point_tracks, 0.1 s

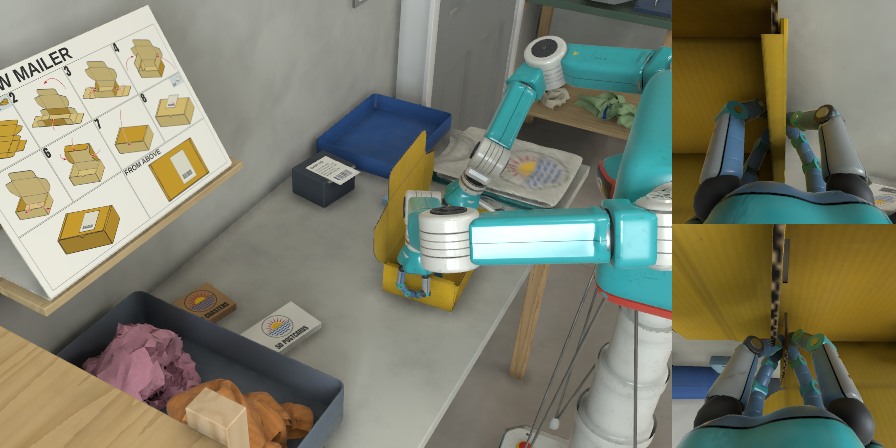R 249 -1 1737, -36 65 67, -88 -1 -47, 0, tips 0 -6 123, 9 0 122, 0 7 122, -8 0 122. L 168 144 1574, 1 82 58, 33 54 -77, 14, tips 0 8 117, 19 0 118, 0 -20 119, -7 0 118. Base. Camera 1868, 1 -81 -59
0: (467.5, 187.2, 1.657)
1: (446.3, 222.8, 1.742)
2: (439.3, 222.7, 1.733)
3: (0.000, -0.006, 0.123)
4: (0.009, 0.000, 0.122)
5: (0.000, 0.007, 0.122)
6: (-0.008, 0.000, 0.122)
10: (418.7, 245.9, 1.505)
11: (418.8, 296.8, 1.561)
12: (412.0, 286.8, 1.587)
13: (0.000, 0.008, 0.117)
14: (0.019, 0.000, 0.118)
15: (0.000, -0.020, 0.119)
16: (-0.007, 0.000, 0.118)
base: (0.000, 0.000, 0.000)

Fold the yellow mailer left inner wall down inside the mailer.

0: (467.6, 188.0, 1.656)
1: (446.4, 224.0, 1.740)
2: (439.4, 224.0, 1.730)
3: (0.000, 0.017, 0.105)
4: (-0.021, 0.000, 0.097)
5: (0.000, -0.024, 0.096)
6: (0.023, -0.001, 0.097)
10: (419.0, 246.5, 1.510)
11: (419.6, 297.9, 1.564)
12: (411.9, 286.1, 1.595)
13: (0.000, 0.009, 0.118)
15: (0.000, -0.025, 0.120)
16: (0.001, 0.000, 0.114)
